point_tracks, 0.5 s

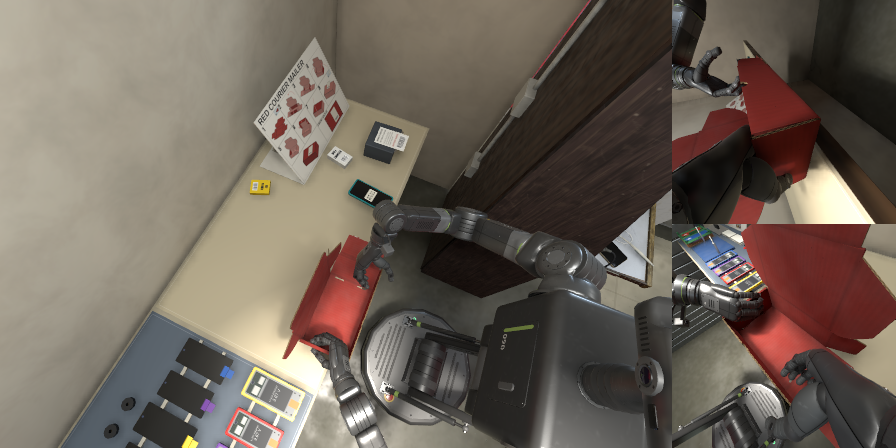R 127 171 927, 42 77 48, -90 30 31, 62, tips 15 10 124, 21 85 125, 4 88 125, -12 87 122, -28 89 109. L -55 361 902, -79 -4 61, -37 82 -43, 5, tips 11 -37 123, 20 -58 125, 4 -57 124, -12 -56 121, -27 -56 109. Base. Camera 1873, 2 -39 -92
0: (362.1, 250.8, 0.870)
1: (390.3, 276.6, 0.914)
2: (364.5, 283.2, 0.940)
3: (0.015, 0.010, 0.124)
4: (0.021, 0.085, 0.125)
5: (0.004, 0.088, 0.125)
6: (-0.012, 0.087, 0.122)
7: (-0.028, 0.089, 0.109)
10: (349.7, 359.5, 0.828)
11: (314.3, 351.1, 0.896)
12: (317.8, 342.5, 0.907)
13: (0.011, -0.037, 0.123)
14: (0.020, -0.058, 0.125)
15: (0.004, -0.057, 0.124)
16: (-0.012, -0.056, 0.121)
17: (-0.027, -0.056, 0.109)
base: (0.000, 0.000, 0.000)

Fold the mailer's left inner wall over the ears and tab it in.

0: (395.6, 237.5, 0.883)
1: (407.7, 270.1, 0.939)
2: (383.8, 272.2, 0.941)
3: (0.015, 0.018, 0.124)
4: (0.021, 0.079, 0.125)
5: (0.004, 0.084, 0.125)
6: (-0.012, 0.084, 0.122)
7: (-0.028, 0.086, 0.109)
10: (349.9, 358.9, 0.830)
11: (314.1, 352.3, 0.896)
12: (318.0, 341.9, 0.909)
13: (0.011, -0.034, 0.123)
14: (0.020, -0.062, 0.125)
15: (0.004, -0.061, 0.124)
16: (-0.012, -0.060, 0.121)
17: (-0.027, -0.061, 0.109)
